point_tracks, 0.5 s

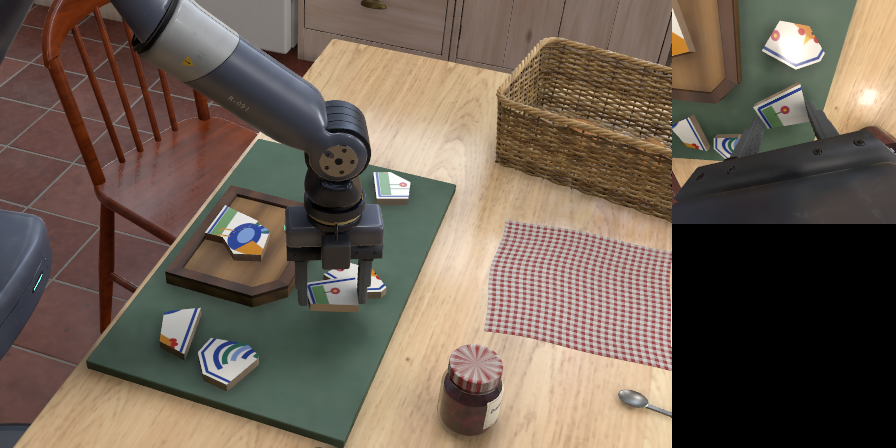R -4 84 1130, -2 78 63, 100 -3 7, 61. Base. Camera 849, 3 -78 -63
0: (333.3, 215.3, 1.054)
1: (298.2, 292.8, 1.127)
2: (364.5, 290.7, 1.133)
base: (0.000, 0.000, 0.000)

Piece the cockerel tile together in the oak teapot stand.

0: (280.8, 155.2, 1.136)
1: (254.2, 225.0, 1.218)
2: (309.4, 235.0, 1.205)
